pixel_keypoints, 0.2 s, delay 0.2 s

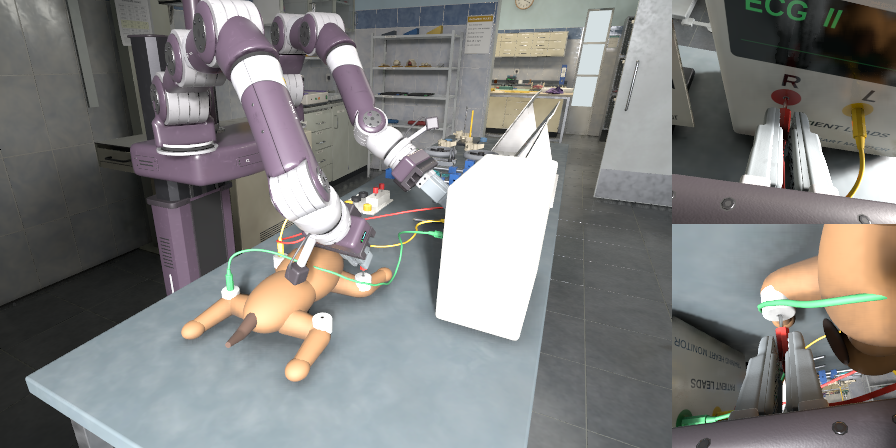R 42 57 711, 39 45 80, -83 -19 52, 11. L 226 -43 815, 70 70 -17, -50 31 -81, 10. Base. Camera 1257, 0 -93 -36

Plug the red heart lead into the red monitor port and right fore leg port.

R495518512528565514518560506 L577406490621469495623465485 B500500500
